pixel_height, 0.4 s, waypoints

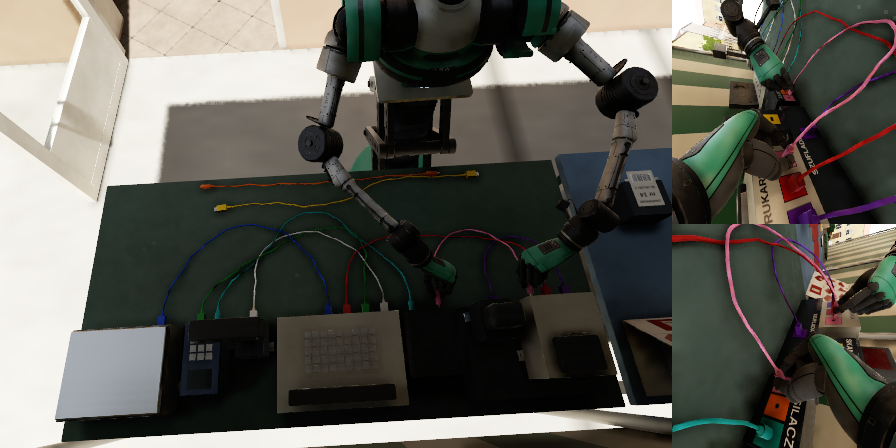R 254 1051 218, 3 78 -63, 100 1 5, 1, tips 16 36 124, 15 60 126, 7 45 63, -10 43 56, -22 42 51. L 462 964 226, 4 80 -60, 100 0 6, 2, tips 15 -35 124, 16 -58 126, 6 -45 63, -10 -43 56, -22 -41 51. Base. Camera 1099, -2 93 37, 100 2 0

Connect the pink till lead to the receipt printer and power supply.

R437294048500500500499t501509497i501491497m500500500r500500500l500500500 L528283134501500501498t500491497i501509497m500500500r500500500l500500501 B500500500
